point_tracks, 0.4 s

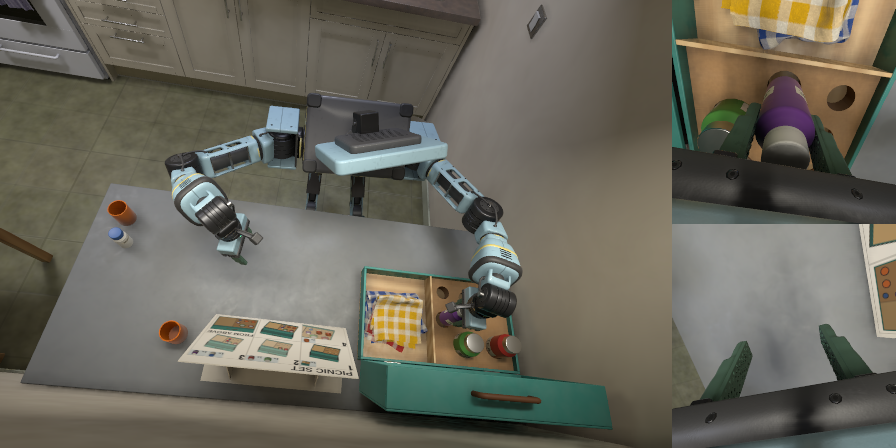R -264 73 962, 11 45 89, -15 89 -43, 72. L 376 279 1005, -13 42 90, 16 -88 44, 49. Base. Camera 1111, 13 -43 -90
0: (229.5, 230.2, 0.855)
1: (249.6, 233.6, 0.981)
2: (241.3, 262.4, 0.942)
10: (477.0, 306.0, 0.898)
11: (456.8, 302.6, 1.020)
12: (456.8, 325.0, 0.990)
base: (0.000, 0.000, 0.000)

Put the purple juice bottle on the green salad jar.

0: (229.5, 230.2, 0.855)
1: (249.6, 233.5, 0.981)
2: (241.3, 262.3, 0.942)
10: (474.6, 307.1, 0.910)
11: (454.6, 303.9, 1.032)
12: (454.6, 325.2, 1.003)
